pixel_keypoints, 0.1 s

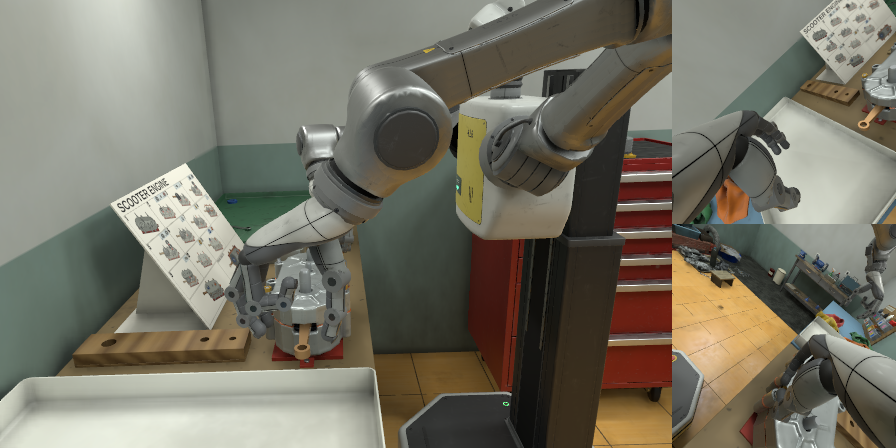R 13 51 955, 7 95 30, 24 28 -93, 0, tips 18 40 122, 19 63 124, 7 48 70, -11 46 62. L -42 103 487, 4 95 30, 96 4 -26, 58, tips 13 -14 134, 26 -88 135, 7 -88 135, -11 -44 71. Base. Camera 1243, -4 -95 -30

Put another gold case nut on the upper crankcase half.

R502454502t501505498i501495498m500500500r500500500 L451481500496652499422641501t500500500i500500500m500499500r500500500 B500500500
